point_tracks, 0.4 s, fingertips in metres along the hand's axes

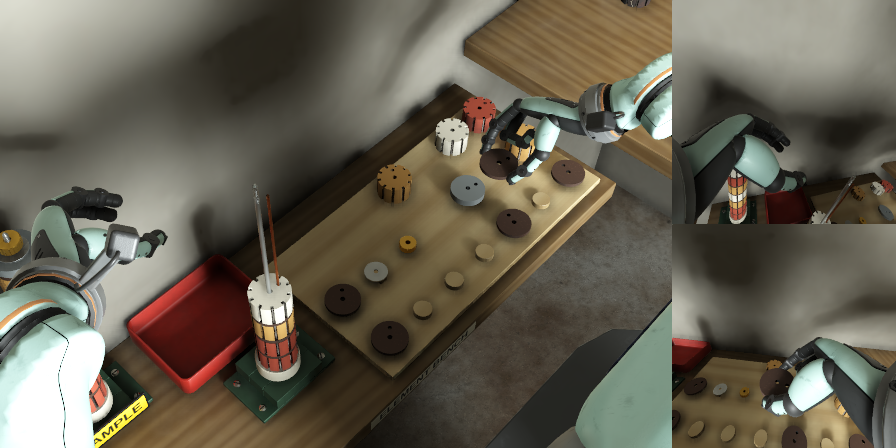R 194 -74 1058, -55 72 42, -50 -68 53, 24, tips 12 14 104, 14 64 106, 5 37 54. L -165 -1 726, 52 -15 84, 78 49 -39, 40, tips 13 -13 104, 18 -65 105, 4 -66 105. Base. Camera 949, -2 -62 -79
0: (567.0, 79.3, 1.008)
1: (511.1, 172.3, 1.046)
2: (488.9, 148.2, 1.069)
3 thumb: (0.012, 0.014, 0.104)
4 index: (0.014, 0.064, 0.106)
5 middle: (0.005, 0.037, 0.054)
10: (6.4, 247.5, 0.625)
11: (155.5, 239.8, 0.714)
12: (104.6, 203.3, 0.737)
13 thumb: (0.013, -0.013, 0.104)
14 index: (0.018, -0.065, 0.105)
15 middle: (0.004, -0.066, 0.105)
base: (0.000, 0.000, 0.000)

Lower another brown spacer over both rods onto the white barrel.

0: (511.5, 53.8, 0.938)
1: (463.4, 158.7, 0.972)
2: (443.4, 144.5, 0.985)
3 thumb: (0.014, 0.031, 0.101)
4 index: (0.015, 0.046, 0.102)
5 middle: (0.005, 0.037, 0.053)
10: (6.2, 247.8, 0.625)
11: (155.6, 240.2, 0.714)
12: (104.3, 203.3, 0.737)
13 thumb: (0.012, -0.013, 0.104)
